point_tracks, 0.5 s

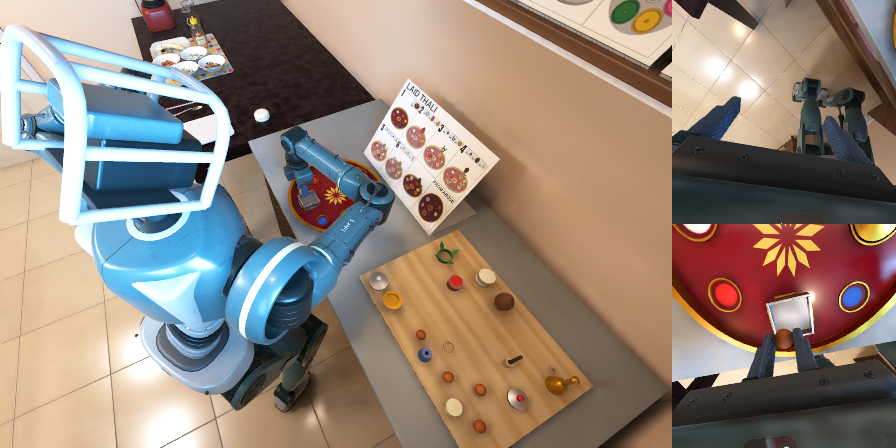R -110 -112 1038, 2 57 82, 45 73 -51, 25. L -455 -201 887, 1 57 82, 85 43 -31, 110. Base. Camera 848, -1 -57 -82
0: (297.4, 162.4, 0.940)
1: (299.0, 184.3, 1.050)
2: (304.3, 193.5, 1.027)
10: (152.1, 115.4, 0.788)
11: (189.5, 160.1, 0.867)
12: (157.4, 143.6, 0.907)
base: (0.000, 0.000, 0.000)

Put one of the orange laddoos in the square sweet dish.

0: (298.0, 166.3, 0.952)
1: (299.7, 187.7, 1.062)
2: (304.7, 196.5, 1.040)
10: (152.1, 115.4, 0.788)
11: (189.5, 160.0, 0.867)
12: (157.4, 143.5, 0.907)
